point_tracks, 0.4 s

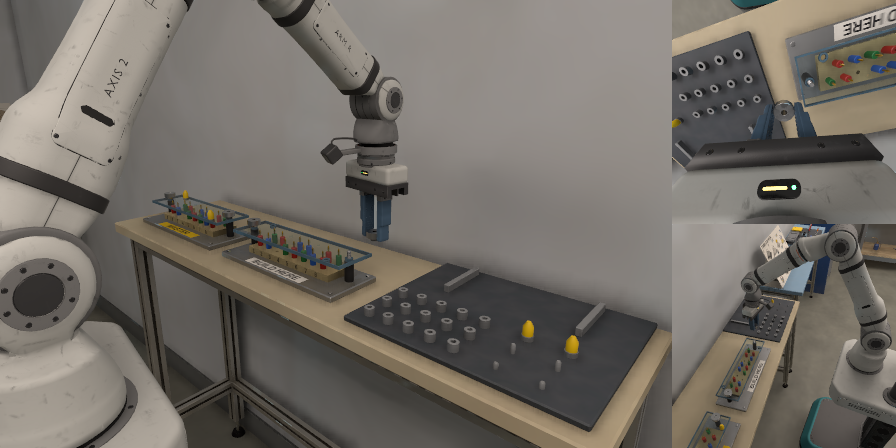R 69 13 830, 1 95 30, -58 -23 78, 29. Base. Camera 373, -1 -96 -29
0: (374.9, 162.3, 0.794)
1: (383.5, 233.8, 0.811)
2: (365.4, 226.9, 0.849)
base: (0.000, 0.000, 0.000)

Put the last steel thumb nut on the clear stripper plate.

0: (348.2, 168.4, 0.822)
1: (351.8, 235.4, 0.850)
2: (344.9, 232.6, 0.865)
